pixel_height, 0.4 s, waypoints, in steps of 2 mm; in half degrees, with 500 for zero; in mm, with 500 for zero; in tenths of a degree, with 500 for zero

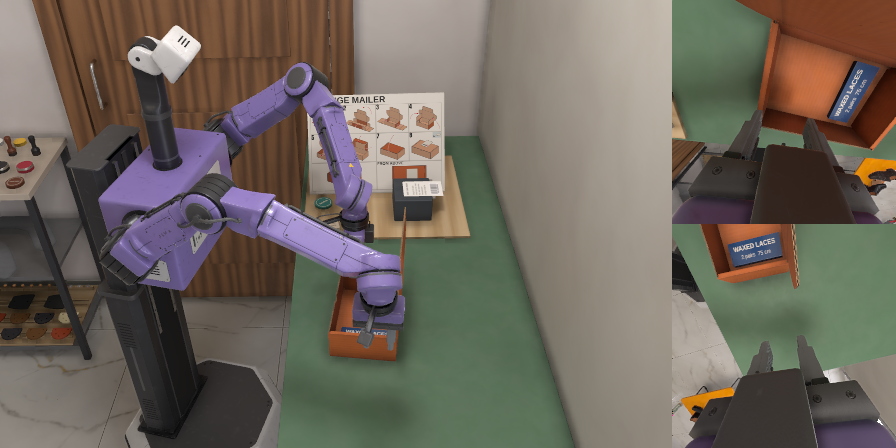R 54 993 927, 1 99 16, 99 1 -13, 37. L 15 1078 1262, 1 100 -1, -7 0 -100, 59. Base. Camera 2000, -2 60 80, 100 3 0

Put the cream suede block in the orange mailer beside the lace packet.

R378339504500500500500 L343228461501491501500 B500500500
